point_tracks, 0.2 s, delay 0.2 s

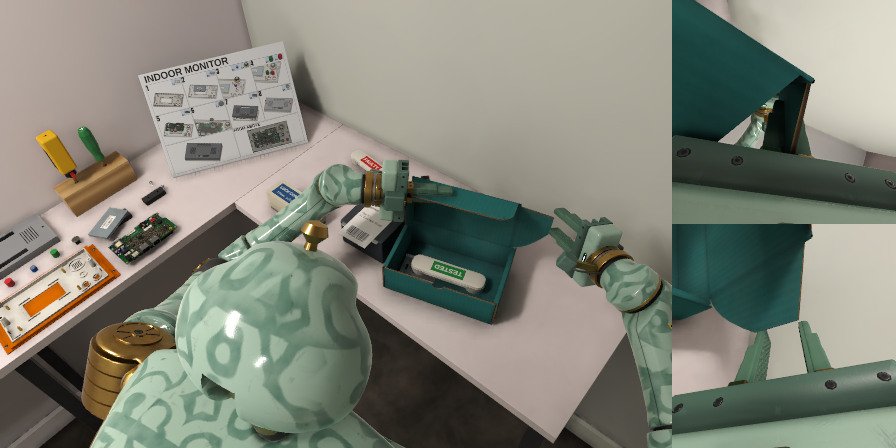R 419 -1 926, -22 -52 82, 1 -84 -53, 33. L 206 -56 926, 99 7 -8, 1 -80 -60, 2. Base. Camera 891, -11 -67 -74
0: (601.0, 259.7, 0.827)
1: (554.9, 234.1, 0.940)
2: (562.1, 210.2, 0.912)
10: (380.5, 189.2, 0.936)
11: (445.3, 188.4, 0.919)
12: (443.7, 198.2, 0.932)
base: (0.000, 0.000, 0.000)

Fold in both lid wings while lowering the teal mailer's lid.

0: (603.6, 258.2, 0.832)
1: (556.1, 233.6, 0.945)
2: (563.6, 209.3, 0.916)
10: (383.9, 190.4, 0.936)
11: (448.9, 190.4, 0.916)
12: (447.5, 199.4, 0.928)
base: (0.000, 0.000, 0.001)
